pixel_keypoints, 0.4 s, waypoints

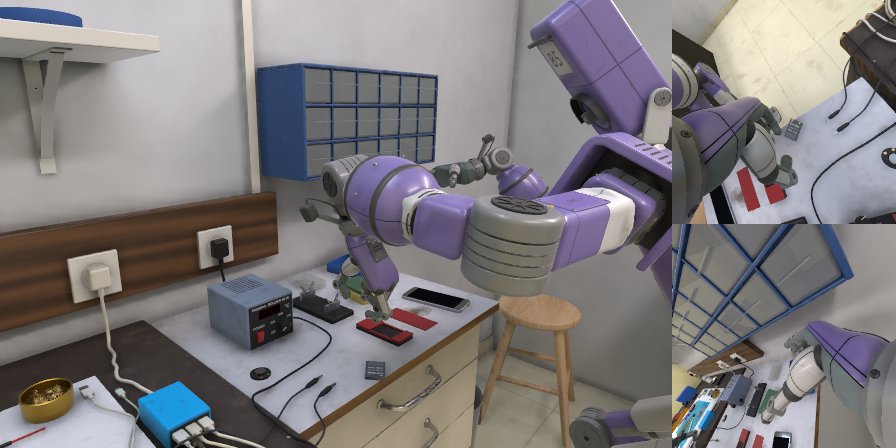R 263 -107 1226, -60 46 -65, -75 -5 66, 96, tips 15 -12 123, 21 106 124, 4 106 125, -13 107 122. L 34 143 766, -26 77 58, -70 -56 44, 23, tips 16 -21 106, 16 -73 108, 6 -43 74, -10 -40 66. Camera 1180, -1 -97 -24

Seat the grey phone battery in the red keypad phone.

R614415500 L541581539519665505542676514t500500500i500500499m500500501r500500500
